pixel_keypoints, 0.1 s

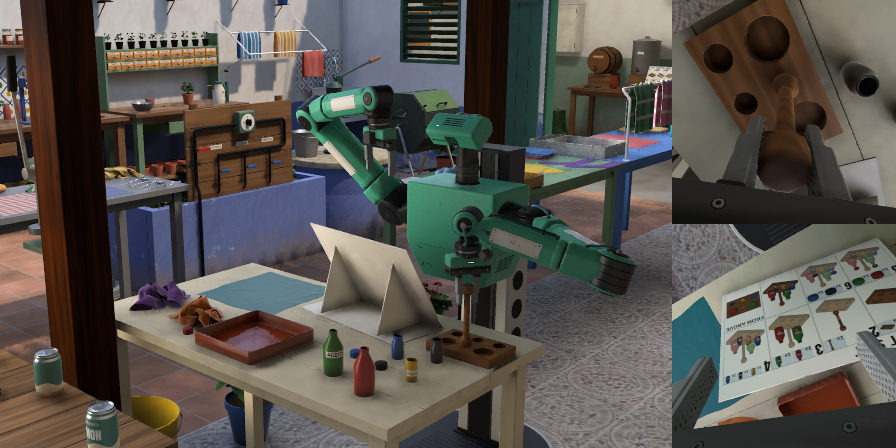R 131 -164 2550, 4 96 26, 50 21 -84, 110. L 343 196 2268, 2 97 24, -98 6 -18, 30. Base. Camera 887, -1 -97 -24

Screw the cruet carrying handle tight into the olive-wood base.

R542355500 L630547500626613502633613498 B500500500
